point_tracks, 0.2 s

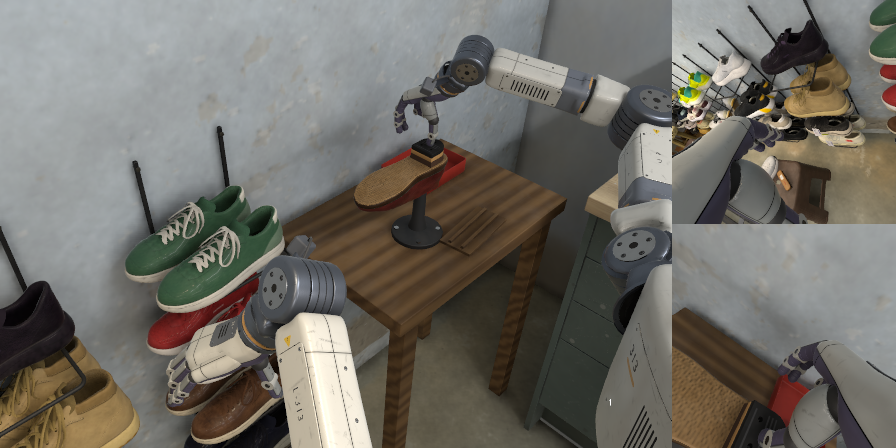R 172 -196 1325, 0 78 63, -68 -46 57, 64, tips 15 7 124, 24 86 126, 6 86 125, -10 40 66, -21 39 59. L -135 207 787, 1 78 62, 99 7 -10, 96, tips 15 12 123, 21 -106 124, 4 -106 125, -13 -107 122, -28 -104 102. Base. Camera 917, -1 -78 -62
0: (419.9, 80.4, 1.250)
1: (430.1, 139.4, 1.301)
2: (400.6, 124.8, 1.349)
3: (0.015, 0.007, 0.124)
4: (0.024, 0.086, 0.126)
5: (0.006, 0.086, 0.125)
6: (-0.010, 0.040, 0.066)
7: (-0.021, 0.039, 0.059)
10: (217.1, 320.3, 0.712)
11: (273.7, 389.2, 0.781)
12: (185.2, 380.4, 0.793)
13: (0.015, 0.012, 0.123)
14: (0.021, -0.106, 0.124)
15: (0.004, -0.106, 0.125)
16: (-0.013, -0.107, 0.122)
17: (-0.028, -0.104, 0.102)
base: (0.000, 0.000, 0.000)

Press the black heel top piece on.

0: (419.0, 88.0, 1.261)
1: (429.0, 146.1, 1.313)
2: (400.1, 131.4, 1.360)
10: (217.1, 320.2, 0.713)
11: (273.7, 389.1, 0.781)
12: (185.3, 380.3, 0.793)
